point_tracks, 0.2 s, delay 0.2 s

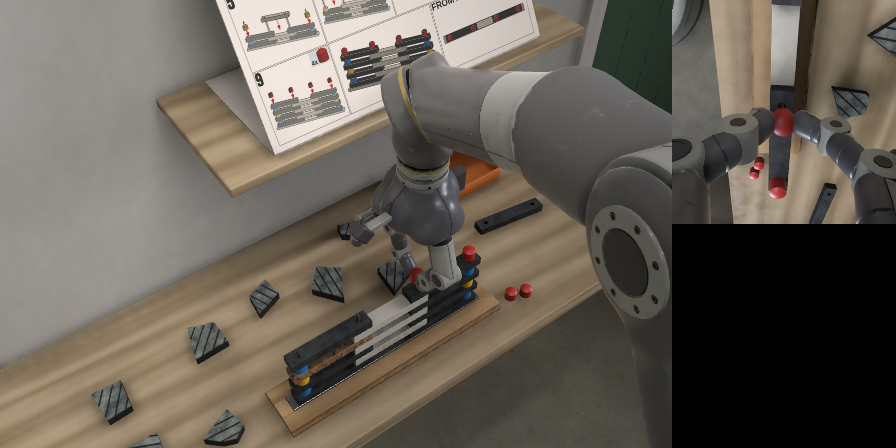R 108 62 907, 5 68 73, -54 -59 59, 11, tips 0 -19 174, 30 97 175, 0 15 177, -30 101 174. Base. Camera 847, -6 -70 -72
0: (419.3, 206.4, 0.820)
1: (422.7, 276.2, 0.898)
2: (408.7, 261.7, 0.916)
3: (0.000, -0.019, 0.174)
4: (0.030, 0.097, 0.175)
5: (0.000, 0.015, 0.177)
6: (-0.030, 0.101, 0.174)
base: (0.000, 0.000, 0.000)

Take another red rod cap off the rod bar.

0: (427.4, 192.1, 0.808)
1: (427.6, 261.5, 0.889)
2: (418.2, 252.1, 0.901)
3: (0.000, -0.002, 0.168)
4: (0.030, 0.094, 0.176)
5: (0.000, -0.013, 0.164)
6: (-0.030, 0.095, 0.177)
